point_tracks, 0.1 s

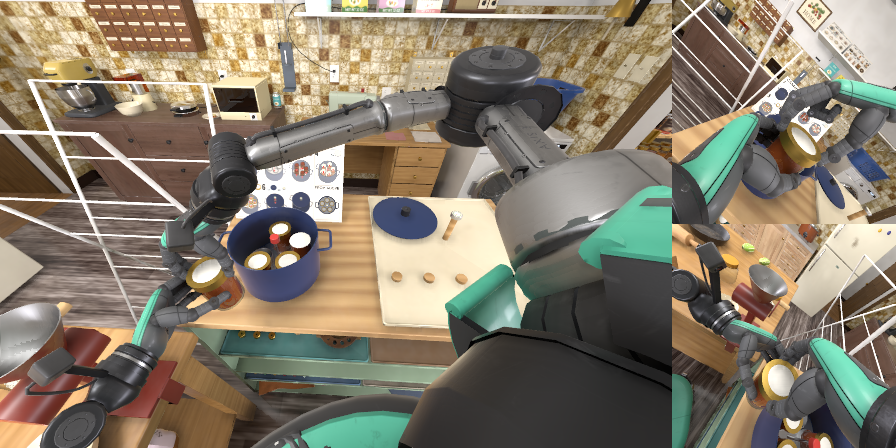R -229 82 397, 2 76 65, -100 -3 6, 61, tips 15 8 125, 24 84 126, 6 85 124, -10 43 56, -22 41 51. L -227 113 425, 77 -33 55, 63 54 -56, 56, tips 15 -12 124, 20 -82 125, 3 -84 126, -13 -84 121, -28 -80 109. Base. Head -32 42. Camera 597, 1 -73 -68
0: (172.8, 216.7, 0.319)
1: (228.2, 270.2, 0.394)
2: (184.0, 268.5, 0.399)
3: (0.015, 0.008, 0.125)
4: (0.024, 0.084, 0.126)
5: (0.006, 0.085, 0.124)
6: (-0.010, 0.043, 0.056)
7: (-0.022, 0.041, 0.051)
10: (135.5, 317.8, 0.359)
11: (222.2, 296.9, 0.403)
12: (208.9, 269.3, 0.446)
13: (0.015, -0.012, 0.124)
14: (0.020, -0.082, 0.125)
15: (0.003, -0.084, 0.126)
16: (-0.013, -0.084, 0.121)
17: (-0.028, -0.080, 0.109)
base: (0.000, 0.000, 0.000)
head: (-0.550, 0.739)

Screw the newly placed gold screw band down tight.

0: (174.9, 216.9, 0.318)
1: (218.7, 277.0, 0.385)
2: (192.7, 262.8, 0.408)
3: (0.020, 0.045, 0.117)
4: (0.022, 0.069, 0.124)
5: (0.006, 0.071, 0.122)
6: (-0.011, 0.042, 0.056)
10: (136.3, 317.3, 0.358)
11: (221.5, 293.5, 0.407)
12: (210.8, 271.3, 0.441)
13: (0.019, -0.056, 0.111)
14: (0.021, -0.058, 0.121)
15: (0.004, -0.069, 0.123)
16: (-0.012, -0.078, 0.120)
